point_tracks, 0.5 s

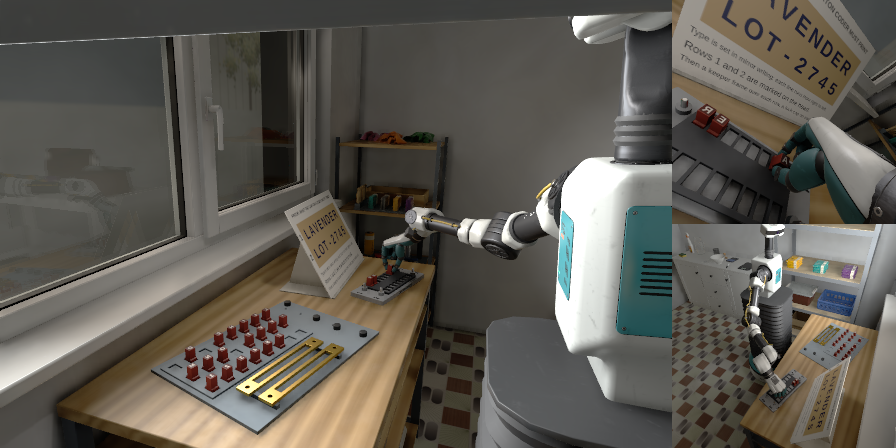R 186 148 1443, -11 95 31, -80 -26 54, 5, tips 15 32 125, 16 59 126, 6 44 69, -10 41 62, -21 40 56. Base. Camera 544, 2 -97 -25
0: (394.7, 233.3, 1.406)
1: (392.6, 267.4, 1.437)
2: (386.4, 265.1, 1.450)
3: (0.015, 0.032, 0.125)
4: (0.016, 0.059, 0.126)
5: (0.006, 0.044, 0.069)
6: (-0.010, 0.041, 0.062)
7: (-0.021, 0.040, 0.056)
base: (0.000, 0.000, 0.000)

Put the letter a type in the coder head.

0: (394.5, 235.0, 1.409)
1: (391.9, 268.9, 1.440)
2: (386.8, 267.0, 1.451)
3: (0.015, 0.037, 0.124)
4: (0.017, 0.054, 0.125)
7: (-0.021, 0.040, 0.055)
